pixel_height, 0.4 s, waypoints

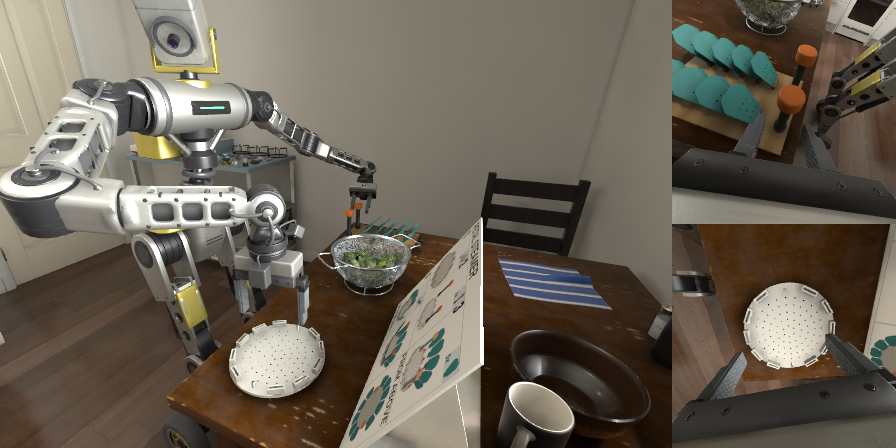R -116 367 485, 0 100 0, 96 0 -27, 110. L 99 407 1198, -20 62 -76, -97 0 25, 50. Base. Camera 484, 0 37 93, 100 -1 0

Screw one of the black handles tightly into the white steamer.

R272310117 L357217053501499499500 B500500500
